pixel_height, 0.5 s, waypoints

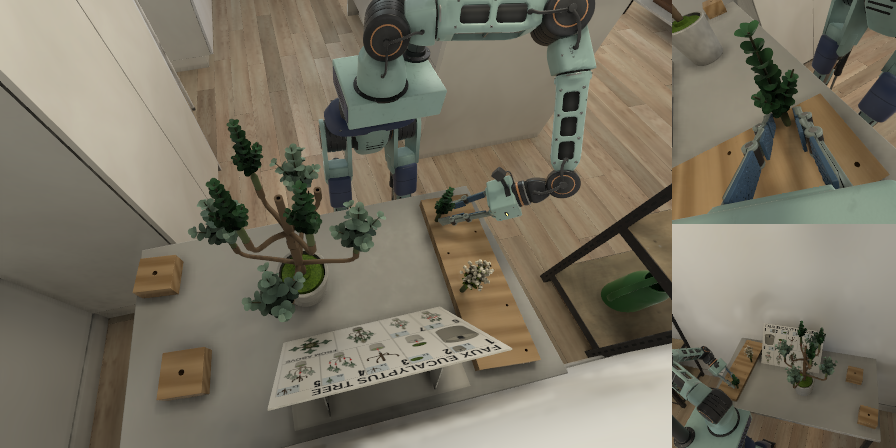R 297 773 488, -78 61 9, 12 0 99, 31. Base. Camera 843, -3 86 51, 100 3 0

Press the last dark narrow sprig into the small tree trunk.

R440214059500500500500 B500500500
